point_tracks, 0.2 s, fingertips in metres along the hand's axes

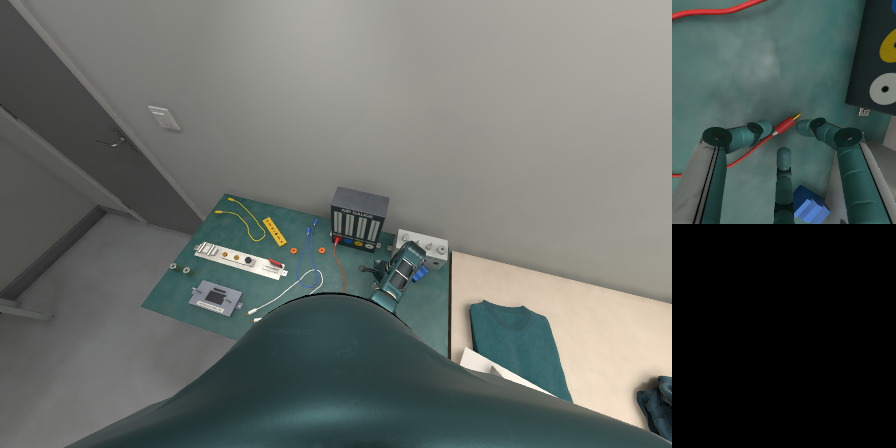R 172 208 889, -6 29 96, 67 -70 25, 34, tips 0 -25 153, 22 13 152, -22 13 153. Base. Camera 1695, 0 -55 -83
0: (386.8, 273.2, 0.775)
1: (374.1, 280.7, 0.882)
2: (382.5, 270.4, 0.896)
3 thumb: (0.000, -0.025, 0.153)
4 index: (0.022, 0.013, 0.152)
5 middle: (-0.022, 0.013, 0.153)
base: (0.000, 0.000, 0.000)

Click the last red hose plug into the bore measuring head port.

0: (384.4, 271.0, 0.789)
1: (373.7, 281.0, 0.893)
2: (381.3, 270.8, 0.908)
3 thumb: (0.000, -0.024, 0.153)
4 index: (0.021, 0.013, 0.152)
5 middle: (-0.020, 0.012, 0.152)
